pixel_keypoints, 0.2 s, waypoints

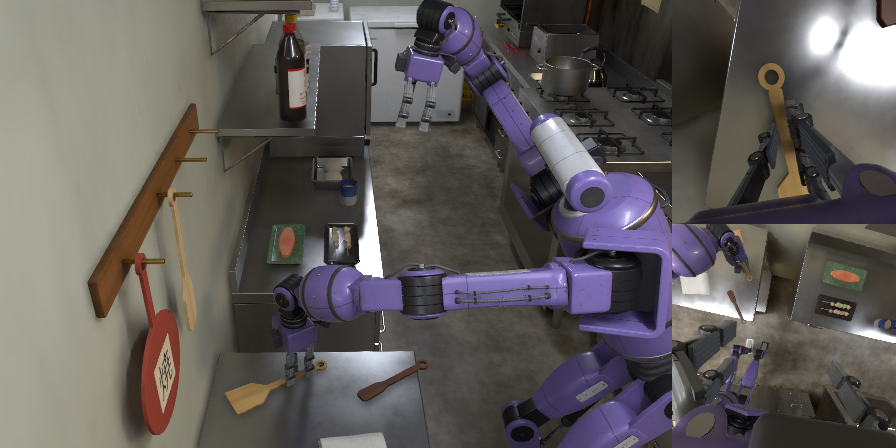R 175 -256 1500, -19 85 50, -1 -51 86, 128. L -99 370 1549, 1 86 51, 52 44 -73, 17. Camera 1132, -1 -86 -51

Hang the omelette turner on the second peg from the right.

R583271500 L458660498461718502457711494
